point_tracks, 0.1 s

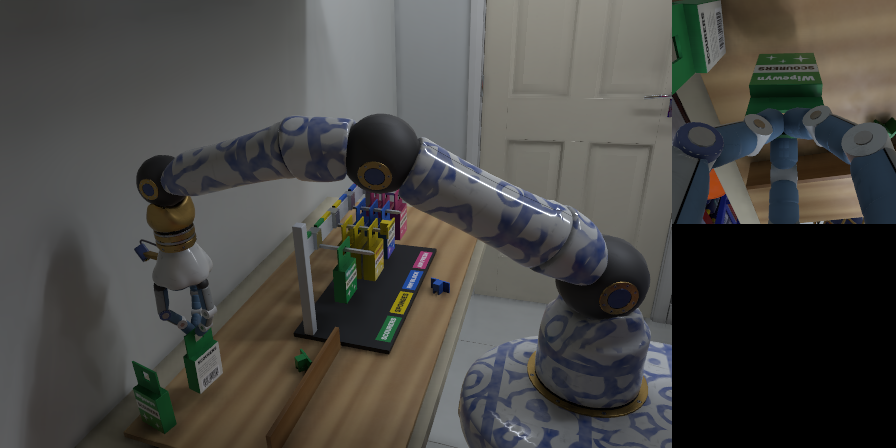R -231 165 883, 7 90 42, 88 -25 40, 1, tips 0 -8 146, 7 3 146, -9 5 148. Base. Camera 673, -7 -90 -42
0: (179.9, 259.7, 0.832)
1: (187.3, 326.2, 0.878)
2: (200.1, 321.9, 0.887)
3: (0.000, -0.008, 0.146)
4: (0.007, 0.003, 0.146)
5: (-0.009, 0.005, 0.148)
base: (0.000, 0.000, 0.000)

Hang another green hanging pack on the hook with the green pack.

0: (177.2, 246.8, 0.822)
1: (185.4, 314.7, 0.869)
2: (197.6, 310.7, 0.877)
3: (0.000, 0.001, 0.142)
4: (-0.004, -0.003, 0.140)
5: (0.005, -0.003, 0.140)
